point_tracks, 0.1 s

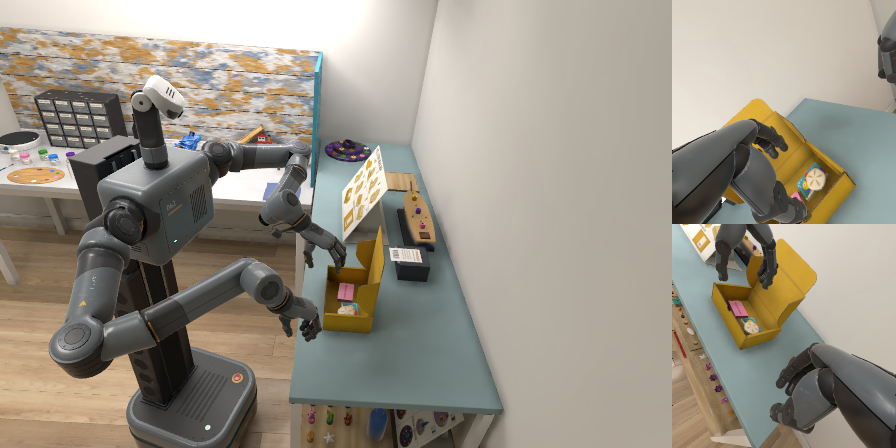R -100 272 1015, -15 84 53, 91 -9 41, 21, tips 17 28 124, 25 65 125, 6 65 124, -14 66 121. L -35 125 1194, 9 85 52, -96 -7 27, 70, tips 16 -4 123, 27 -90 125, 6 -90 125, -16 -90 121. Base. Camera 1838, 7 -83 -56
0: (300.9, 294.5, 0.951)
1: (288.3, 330.8, 1.006)
2: (303.3, 327.6, 1.023)
3: (0.017, 0.028, 0.124)
4: (0.025, 0.065, 0.125)
5: (0.006, 0.065, 0.124)
6: (-0.014, 0.066, 0.121)
10: (319.2, 231.0, 1.132)
11: (309.4, 263.1, 1.206)
12: (337.8, 265.9, 1.182)
13: (0.016, -0.004, 0.123)
14: (0.027, -0.090, 0.125)
15: (0.006, -0.090, 0.125)
16: (-0.016, -0.090, 0.121)
base: (0.000, 0.000, 0.000)

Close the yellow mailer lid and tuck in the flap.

0: (300.7, 294.7, 0.951)
1: (288.2, 331.0, 1.006)
2: (303.2, 327.8, 1.023)
4: (0.026, 0.065, 0.125)
6: (-0.015, 0.066, 0.121)
10: (319.0, 231.2, 1.132)
11: (309.2, 263.3, 1.206)
12: (337.6, 266.1, 1.182)
13: (0.017, -0.003, 0.123)
14: (0.028, -0.089, 0.124)
16: (-0.017, -0.090, 0.121)
base: (0.000, 0.000, 0.082)
